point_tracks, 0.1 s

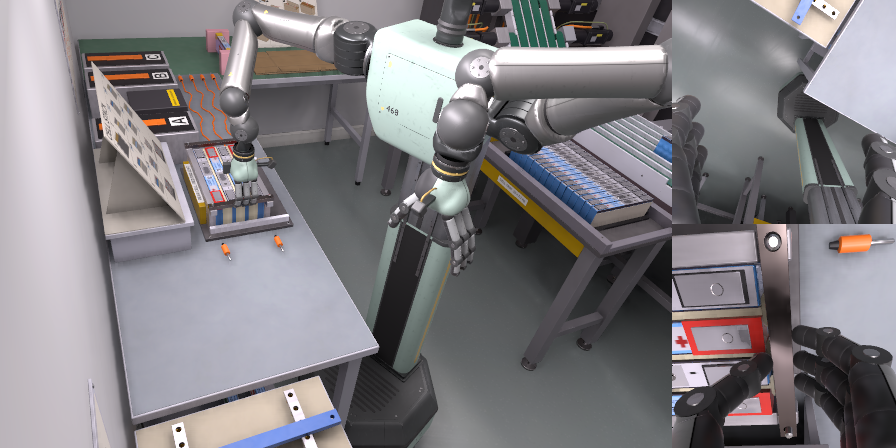R -278 -75 1514, -14 77 63, 41 62 -67, 16, tips 0 -18 145, 23 15 147, 0 15 147, -23 15 147. L 165 30 921, -12 78 62, -75 -48 46, 126, tips 0 76 145, 23 -74 147, 0 -74 147, -23 -74 147. Base. Camera 1039, 12 -78 -62
0: (242.3, 163.6, 1.439)
1: (239.3, 194.1, 1.526)
2: (242.9, 201.2, 1.502)
3: (0.000, -0.018, 0.145)
4: (0.023, 0.015, 0.147)
5: (0.000, 0.015, 0.147)
6: (-0.023, 0.015, 0.147)
10: (443.3, 184.7, 0.847)
11: (394.2, 220.0, 0.955)
12: (461.4, 260.3, 0.888)
13: (0.000, 0.076, 0.145)
14: (0.023, -0.074, 0.147)
15: (0.000, -0.074, 0.147)
16: (-0.023, -0.074, 0.147)
base: (0.000, 0.000, 0.000)

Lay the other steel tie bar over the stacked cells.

0: (242.6, 156.1, 1.424)
1: (239.5, 187.3, 1.511)
2: (243.2, 194.6, 1.487)
3: (0.000, -0.019, 0.144)
4: (0.023, 0.017, 0.147)
5: (0.000, 0.017, 0.147)
6: (-0.023, 0.017, 0.147)
10: (443.4, 184.3, 0.847)
11: (394.3, 219.6, 0.955)
12: (461.5, 259.9, 0.888)
